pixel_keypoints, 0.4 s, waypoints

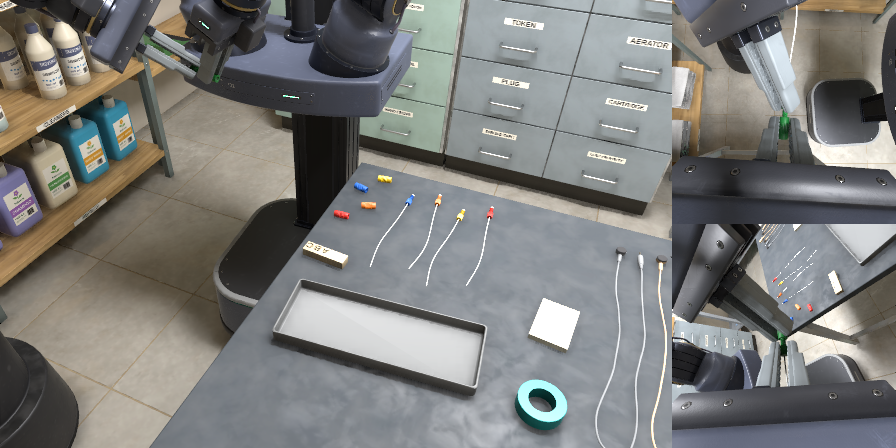R -210 -227 803, 80 42 42, -45 89 -2, 8. L -178 -218 794, -42 52 74, 47 -57 67, 11. Camera 1399, 0 -76 -65

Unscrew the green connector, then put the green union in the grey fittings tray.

R304150534360257511351263494 L399167500378266495370274505
